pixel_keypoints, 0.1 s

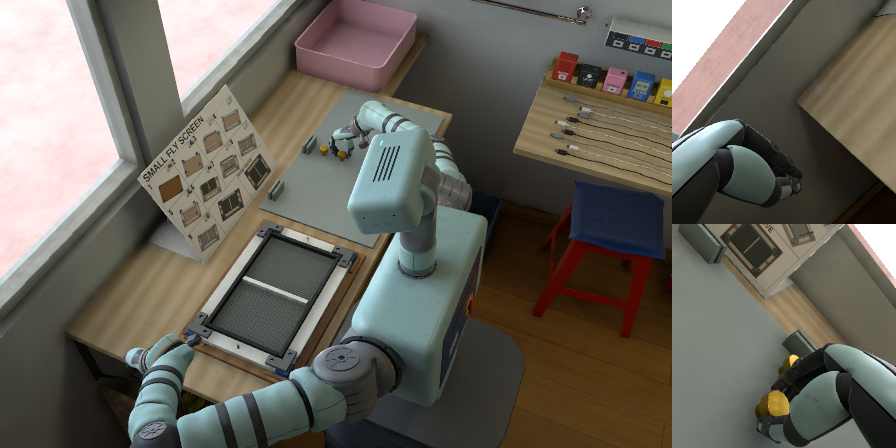R 17 -216 1993, 0 66 75, -91 -31 28, 23, tips 13 20 105, 18 55 106, 4 55 105. L -411 321 1395, -8 63 77, 90 37 -21, 0, tips 12 -35 104, 18 -42 105, 4 -41 105. Base. Camera 1384, 0 -66 -75

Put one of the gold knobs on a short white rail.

R505349500508396501500392499t502520494i499487496m500495498 L301680500314723500306717500t501496499i500503499m500501500 B500500500
